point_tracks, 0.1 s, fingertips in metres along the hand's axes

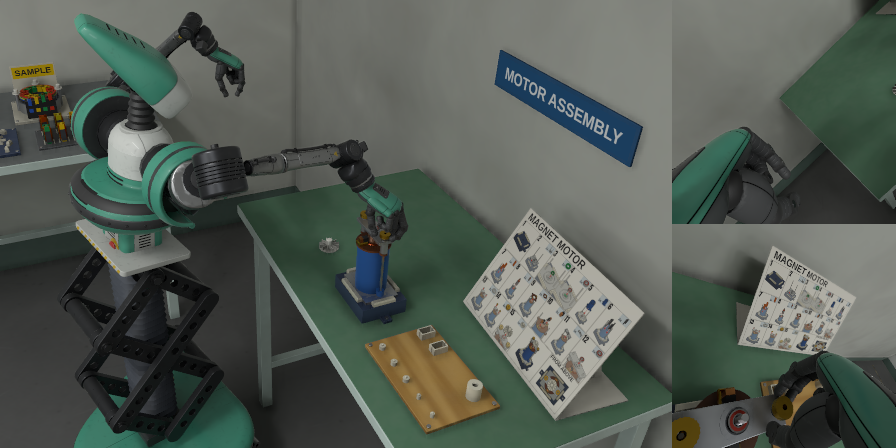R 113 21 1685, -4 84 53, 96 18 -20, 28, tips 15 25 125, 24 68 125, 6 69 125, -10 40 66, -21 39 59. L -305 -385 2096, -4 84 54, -97 10 -24, 8, tips 15 -31 124, 15 -63 126, 7 -44 74, -10 -40 66, -22 -39 59. Base. Camera 1161, 3 -84 -54
0: (387.4, 187.3, 1.621)
1: (373.2, 230.0, 1.690)
2: (393.1, 233.7, 1.680)
3 thumb: (0.015, 0.025, 0.125)
4 index: (0.024, 0.068, 0.125)
5 middle: (0.006, 0.069, 0.125)
6 ring: (-0.010, 0.040, 0.066)
7 little: (-0.021, 0.039, 0.059)
10: (229.1, 51.4, 2.031)
11: (225.9, 91.6, 2.092)
12: (235.3, 91.0, 2.099)
13 thumb: (0.015, -0.031, 0.124)
14 index: (0.015, -0.063, 0.126)
15 middle: (0.007, -0.044, 0.074)
16 ring: (-0.010, -0.040, 0.066)
17 little: (-0.022, -0.039, 0.059)
base: (0.000, 0.000, 0.000)

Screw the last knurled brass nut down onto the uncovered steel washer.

0: (387.4, 186.6, 1.622)
1: (373.5, 231.8, 1.682)
2: (393.3, 230.6, 1.689)
3 thumb: (0.015, 0.026, 0.125)
6 ring: (-0.010, 0.040, 0.065)
7 little: (-0.022, 0.040, 0.059)
10: (229.3, 51.5, 2.031)
11: (226.1, 91.7, 2.093)
12: (235.5, 91.1, 2.099)
14 index: (0.015, -0.062, 0.125)
17 little: (-0.021, -0.039, 0.059)
